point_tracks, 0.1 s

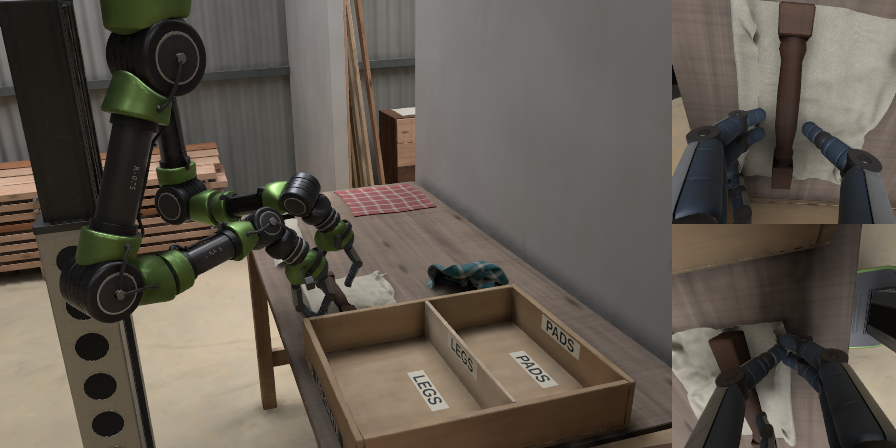R -40 196 1333, 18 91 36, -96 25 -14, 0, tips 0 -5 146, 12 4 148, -12 4 148. L 0 136 1442, 4 93 36, 97 -12 21, 40, tips 0 29 145, 12 -28 147, -12 -28 147. Base. Camera 685, -4 -94 -35
0: (304.9, 264.4, 1.289)
1: (320.6, 312.6, 1.334)
2: (311.7, 315.2, 1.331)
3: (0.000, -0.005, 0.146)
4: (0.012, 0.004, 0.148)
5: (-0.012, 0.004, 0.148)
10: (333.0, 233.7, 1.399)
11: (347.4, 279.8, 1.448)
12: (322.5, 283.3, 1.435)
13: (0.000, 0.029, 0.145)
14: (0.012, -0.028, 0.147)
15: (-0.012, -0.028, 0.147)
base: (0.000, 0.000, 0.000)

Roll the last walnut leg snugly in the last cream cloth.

0: (304.9, 264.4, 1.289)
1: (320.7, 312.7, 1.334)
2: (311.7, 315.2, 1.331)
3: (0.000, 0.008, 0.140)
4: (0.012, -0.007, 0.143)
5: (-0.012, -0.007, 0.143)
10: (325.5, 226.6, 1.408)
11: (340.8, 272.2, 1.458)
12: (315.9, 276.1, 1.445)
14: (0.012, -0.027, 0.147)
